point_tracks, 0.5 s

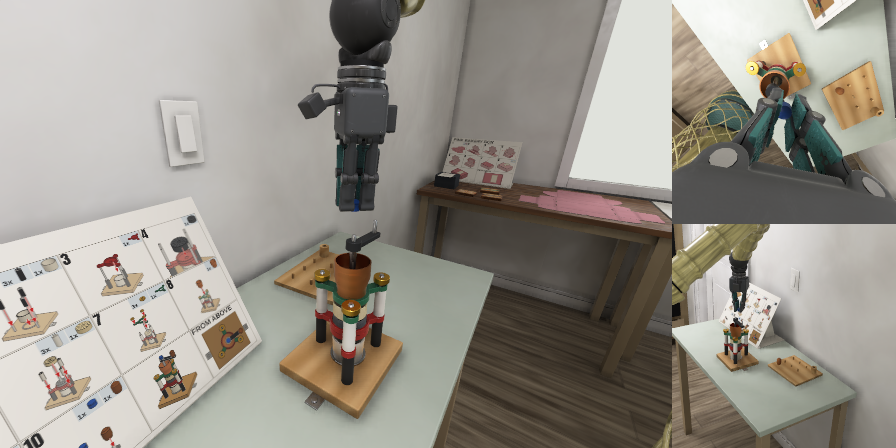R 28 -41 459, -3 93 35, -20 -35 91, 15. Base. Camera 423, 3 -94 -35
0: (358.5, 110.3, 0.417)
1: (356.8, 198.8, 0.444)
2: (350.9, 192.5, 0.475)
base: (0.000, 0.000, 0.000)

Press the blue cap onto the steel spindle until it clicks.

0: (360.2, 125.2, 0.404)
1: (357.8, 214.7, 0.433)
2: (352.8, 208.7, 0.458)
